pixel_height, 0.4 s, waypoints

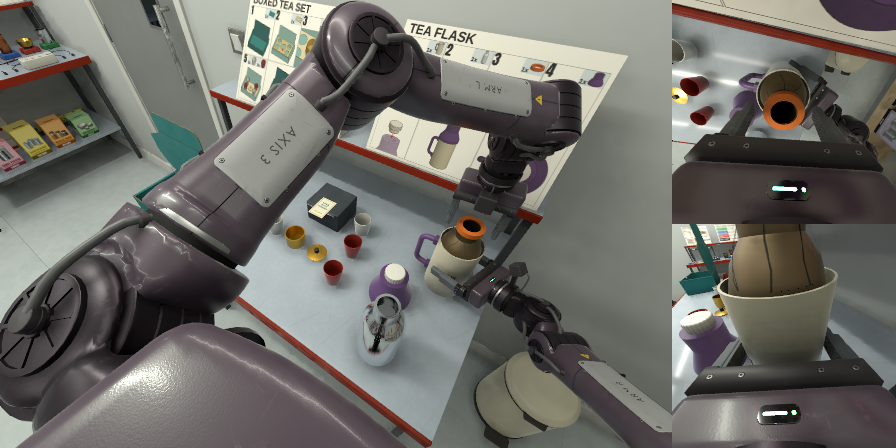R 287 608 419, -56 20 81, 82 0 57, 99. L 291 467 415, 0 100 1, 87 0 -49, 84. Base. Head 41 48. Camera 700, 0 75 67, 100 0 0

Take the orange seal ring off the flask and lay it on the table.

R450261089499500500490 L471223233499500500469 B500500500
